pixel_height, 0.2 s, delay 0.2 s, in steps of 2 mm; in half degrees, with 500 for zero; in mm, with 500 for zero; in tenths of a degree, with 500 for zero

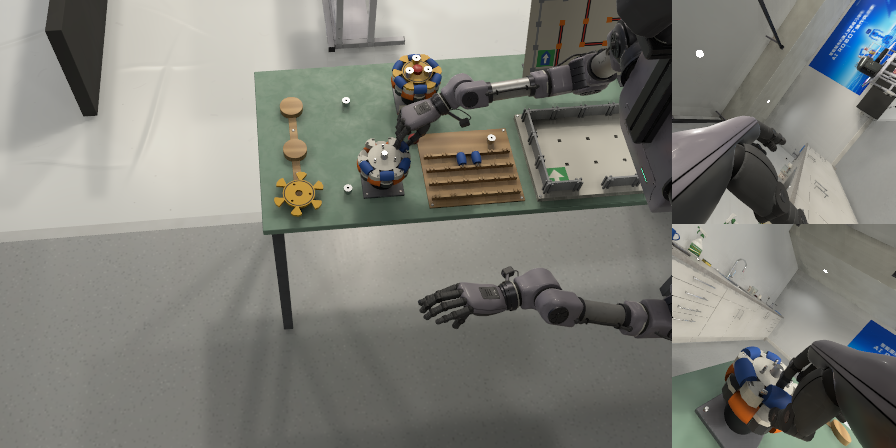R 207 1626 1234, -38 91 -17, -84 -41 -35, 12, tips 16 28 124, 22 64 125, 5 45 62, -12 43 56, -28 40 50. L 249 1461 640, -70 65 -31, 70 71 -7, 96, tips 15 12 123, 26 -105 124, 5 -106 125, -16 -106 122, -40 -102 103. Base. Camera 2556, 1 86 51, 100 -1 0

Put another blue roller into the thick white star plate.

R401144461500500500488t503512497i499488496m500500500r500500500l500500500 L440314548 B500500500
